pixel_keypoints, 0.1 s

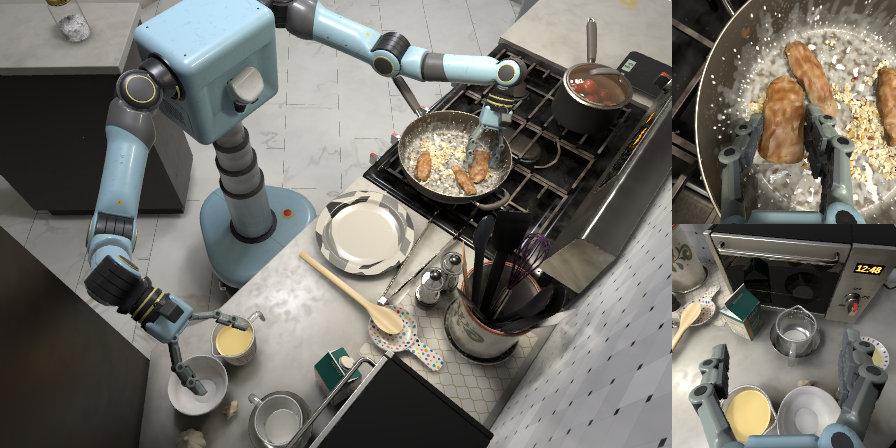R -191 236 832, 75 63 21, -47 73 -49, 104. L 380 -165 1267, -19 88 43, -97 -22 3, 44. Camera 1036, 0 -53 -85

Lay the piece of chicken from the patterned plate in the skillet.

R333641500 L657339500626400500658410499
